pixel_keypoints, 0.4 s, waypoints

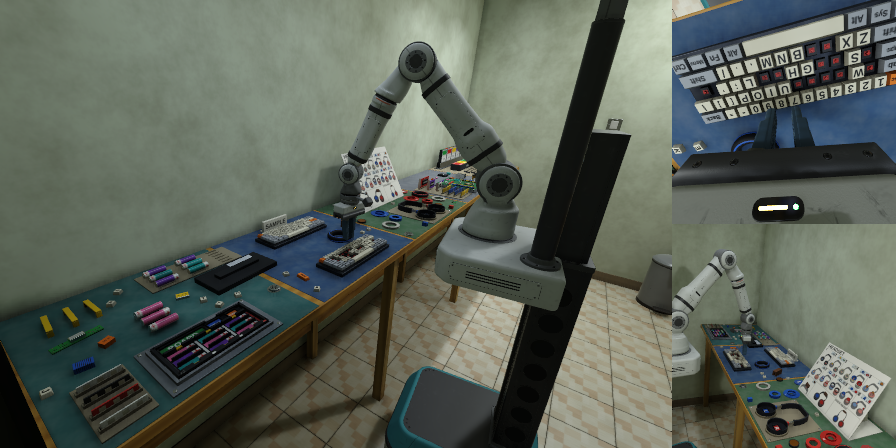R 44 39 1177, -3 93 36, -71 23 -66, 18. Base. Camera 523, 3 -93 -36

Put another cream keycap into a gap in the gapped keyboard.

R521451566525497556513498571
